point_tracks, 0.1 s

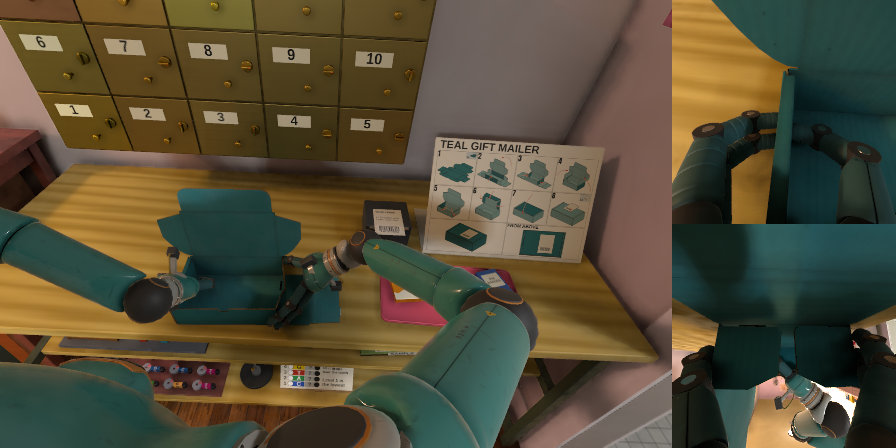R -135 150 762, -84 44 33, 10 71 -70, 126, tips 0 -82 141, 12 80 143, -12 81 142. L -340 132 790, -13 2 99, 99 3 13, 5, tips 0 14 129, 12 -9 131, -12 -8 130. Base. Camera 651, 4 -75 -66
0: (318.8, 268.5, 0.722)
1: (275.9, 264.0, 0.813)
2: (274.3, 319.1, 0.711)
3: (0.000, -0.082, 0.141)
4: (0.012, 0.080, 0.143)
5: (-0.012, 0.081, 0.142)
10: (171.8, 287.9, 0.671)
11: (195.2, 279.4, 0.792)
12: (184.0, 279.3, 0.789)
13: (0.000, 0.014, 0.129)
14: (0.012, -0.009, 0.131)
15: (-0.012, -0.008, 0.130)
base: (0.000, 0.000, 0.000)

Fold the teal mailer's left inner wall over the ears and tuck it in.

0: (318.9, 268.1, 0.723)
1: (276.1, 263.6, 0.814)
2: (274.4, 318.5, 0.711)
3: (0.000, -0.077, 0.144)
4: (0.012, 0.076, 0.144)
5: (-0.012, 0.075, 0.145)
10: (173.7, 297.6, 0.680)
11: (195.0, 282.7, 0.800)
12: (186.1, 282.6, 0.797)
13: (0.000, 0.009, 0.127)
14: (0.012, -0.003, 0.129)
15: (-0.012, -0.004, 0.128)
